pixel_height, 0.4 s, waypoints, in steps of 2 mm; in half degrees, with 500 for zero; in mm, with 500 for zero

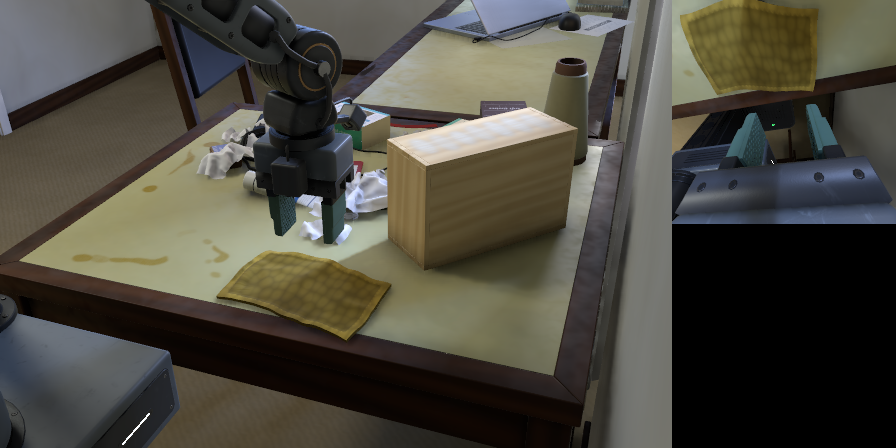R -48 393 718, 1 100 0, 92 -1 -38, 50. Camera 1256, -2 48 88, 100 4 0

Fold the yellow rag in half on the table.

R340251411499505500488
